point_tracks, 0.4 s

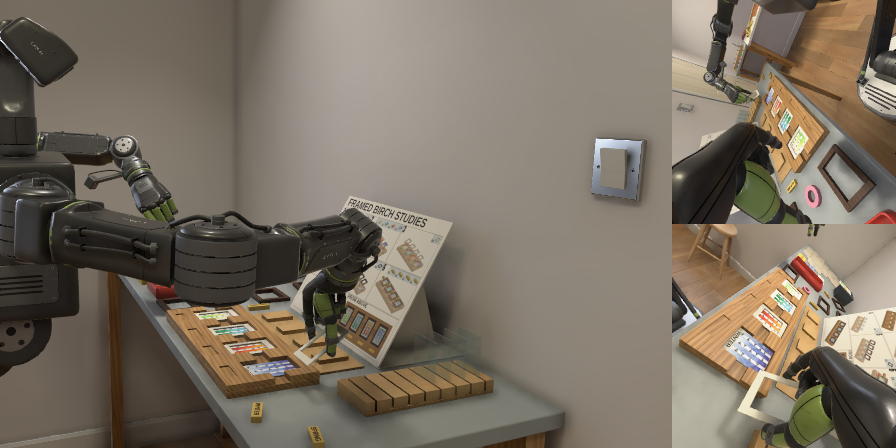R -24 195 1136, 3 98 17, -43 -14 89, 41, tips 16 9 125, 15 85 126, 6 44 69, -10 41 60, -21 40 55. L -396 27 1561, 38 87 31, -35 -17 92, 64, tips 15 7 124, 15 -100 125, 6 -44 75, -10 -40 66, -22 -39 59. Base. Camera 461, 3 -99 -16
0: (318.1, 269.9, 1.116)
1: (328.1, 345.2, 1.109)
2: (313.3, 334.5, 1.163)
3: (0.016, 0.009, 0.125)
4: (0.015, 0.085, 0.126)
5: (0.006, 0.044, 0.069)
6: (-0.010, 0.041, 0.060)
7: (-0.021, 0.040, 0.055)
10: (137.9, 188.2, 1.524)
11: (160.4, 231.3, 1.599)
12: (164.7, 238.0, 1.522)
13: (0.015, 0.007, 0.124)
14: (0.015, -0.100, 0.125)
15: (0.006, -0.044, 0.075)
16: (-0.010, -0.040, 0.066)
17: (-0.022, -0.039, 0.059)
base: (0.000, 0.000, 0.000)

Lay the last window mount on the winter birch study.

0: (314.9, 274.5, 1.153)
1: (304.2, 346.8, 1.137)
2: (294.1, 339.0, 1.178)
3: (0.016, 0.012, 0.125)
4: (0.016, 0.082, 0.126)
6: (-0.010, 0.040, 0.061)
10: (138.0, 188.2, 1.524)
11: (160.4, 231.3, 1.600)
12: (164.7, 238.0, 1.523)
16: (-0.010, -0.040, 0.067)
17: (-0.021, -0.039, 0.059)
